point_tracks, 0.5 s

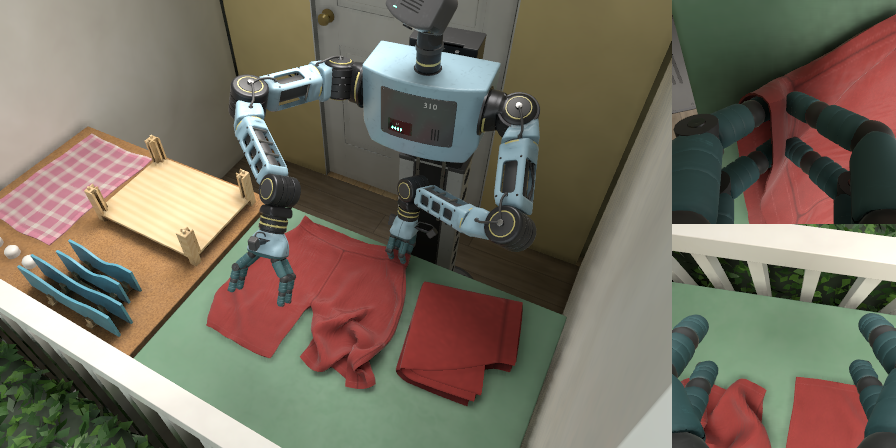R -163 145 1183, -20 97 10, -93 -22 28, 99, tips 19 -58 131, 19 57 131, -19 57 131, -19 -58 131. L 179 94 1581, -12 85 50, -49 39 -78, 0, tips 19 7 128, 19 -7 129, -19 -6 129, -19 7 129. Base. Camera 1282, -6 -67 -74
0: (269.8, 236.2, 1.170)
1: (284.4, 297.8, 1.166)
2: (234.6, 283.5, 1.199)
3: (0.019, -0.058, 0.131)
4: (0.019, 0.057, 0.131)
5: (-0.019, 0.057, 0.131)
6: (-0.019, -0.058, 0.131)
10: (405.5, 219.9, 1.520)
11: (396.2, 257.3, 1.573)
12: (399.0, 254.3, 1.589)
13: (0.019, 0.007, 0.128)
14: (0.019, -0.007, 0.129)
15: (-0.019, -0.006, 0.129)
16: (-0.019, 0.007, 0.129)
base: (0.000, 0.000, 0.000)

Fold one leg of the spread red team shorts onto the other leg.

0: (269.6, 235.8, 1.170)
1: (284.3, 297.4, 1.166)
2: (234.4, 283.1, 1.199)
4: (0.019, 0.058, 0.131)
5: (-0.019, 0.058, 0.131)
10: (405.0, 219.6, 1.522)
11: (395.8, 257.0, 1.574)
12: (398.6, 253.9, 1.590)
13: (0.019, -0.010, 0.119)
14: (0.019, 0.021, 0.110)
15: (-0.019, 0.021, 0.110)
16: (-0.019, -0.021, 0.111)
